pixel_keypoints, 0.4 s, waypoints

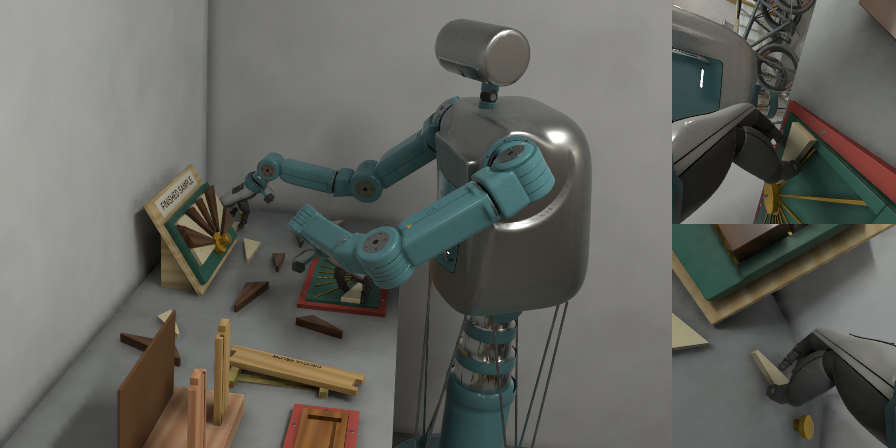R -300 -1 2180, -8 80 59, -100 -6 -5, 15, tips 15 26 125, 15 69 125, 6 44 75. L 46 157 1766, 7 66 74, -96 -16 23, 14, tips 16 -26 124, 15 -66 125, 7 -45 63. Base. Camera 1529, 7 -94 -34

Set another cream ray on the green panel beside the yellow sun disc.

R397448500401500500393499500t500507500i500494500m500500500 L518548508515593507524596509t501489497i502510497m500500500 B500500500
